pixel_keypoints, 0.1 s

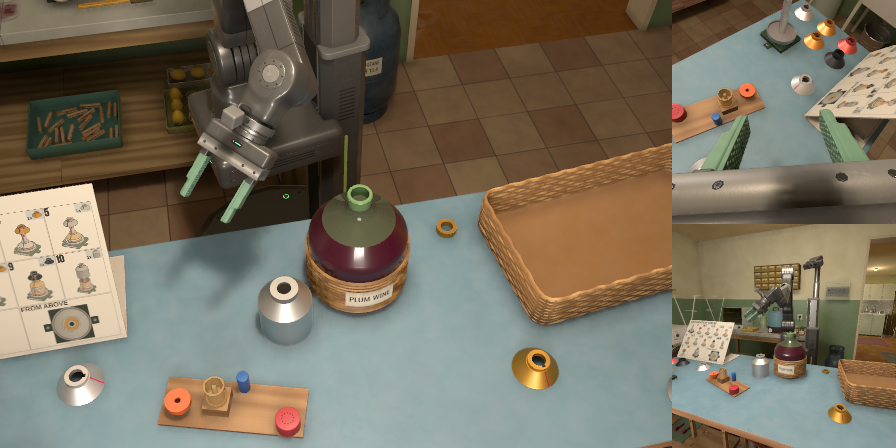R -201 -35 1192, -52 84 15, -84 -53 11, 67. Base. Camera 1230, 1 -62 -78

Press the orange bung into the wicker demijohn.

R393416490384535500341499498
